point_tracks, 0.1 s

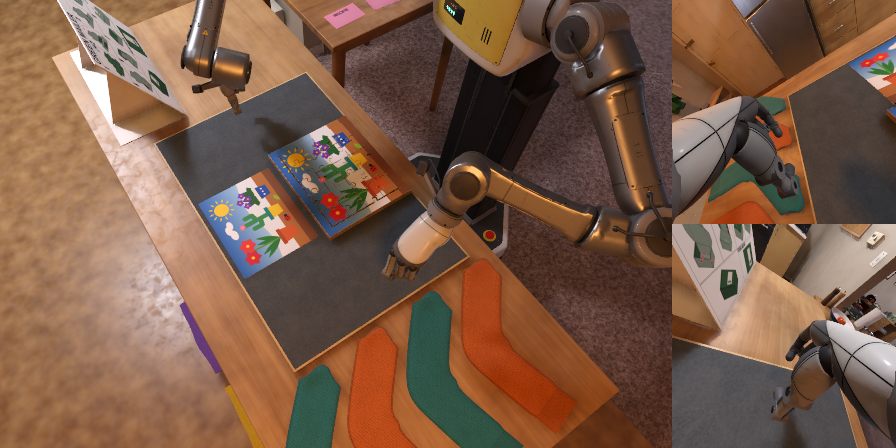R -267 -322 1303, 0 49 87, -26 -84 48, 29, tips 15 19 122, 16 82 123, 7 47 80, -11 43 71. L 138 81 1006, 0 49 87, 70 -62 35, 29, tips 14 -19 123, 16 -82 124, 7 -47 80, -11 -44 71. Base. Camera 1896, 0 -49 -87
0: (223.8, 64.5, 1.199)
1: (234.2, 106.8, 1.291)
2: (231.2, 93.1, 1.315)
3: (0.015, 0.019, 0.122)
4: (0.016, 0.082, 0.123)
5: (0.007, 0.047, 0.080)
6: (-0.011, 0.043, 0.071)
10: (411.6, 235.3, 0.901)
11: (411.4, 255.4, 1.015)
12: (395.4, 271.2, 0.997)
13: (0.014, -0.019, 0.123)
14: (0.016, -0.082, 0.124)
15: (0.007, -0.047, 0.080)
16: (-0.011, -0.044, 0.071)
base: (0.000, 0.000, 0.000)

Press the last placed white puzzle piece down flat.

done
